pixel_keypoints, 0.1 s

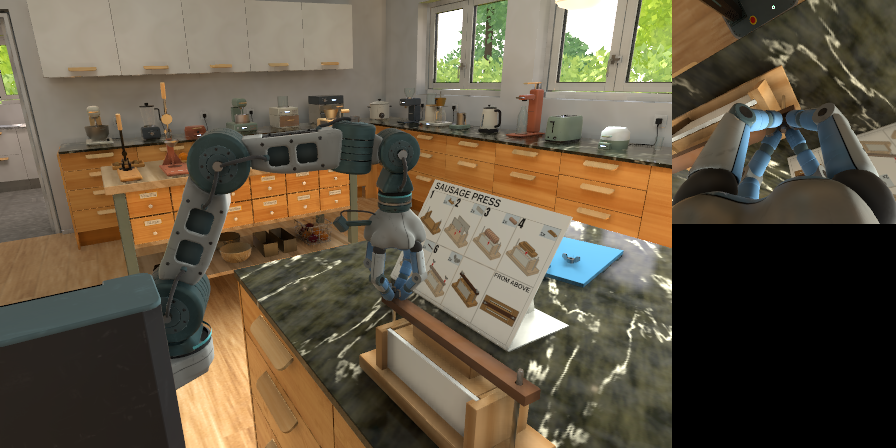R 109 122 844, 3 95 32, 66 -26 70, 14, tips 0 -16 156, 17 0 156, 0 16 156, -18 0 157. Base. Camera 553, -3 -95 -32

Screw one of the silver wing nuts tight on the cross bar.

R557505500554598505559592495t500504498i490500495m500491496r509500496 B500500500
